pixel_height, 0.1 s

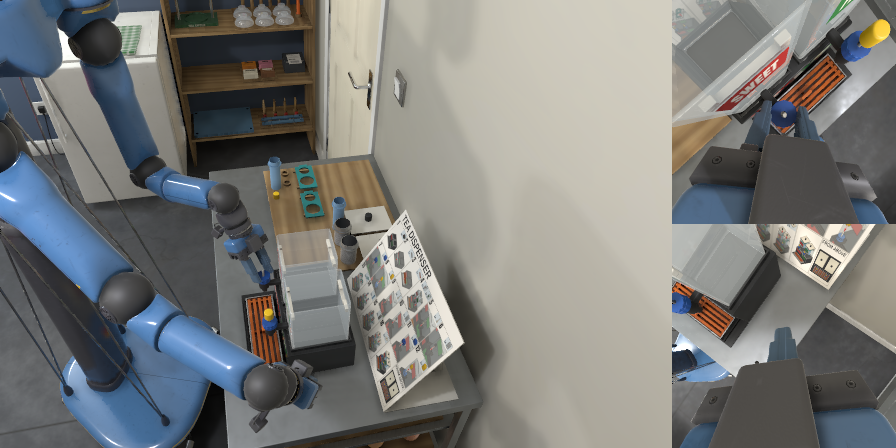R -27 994 537, 31 82 48, 84 0 -54, 0. L -163 1026 863, 38 87 -32, -64 0 -77, 34. Base. Camera 1194, 2 70 72, 100 -3 0

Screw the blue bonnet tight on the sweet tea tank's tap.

R309383200500500500501 L261272168500519500510 B500500500
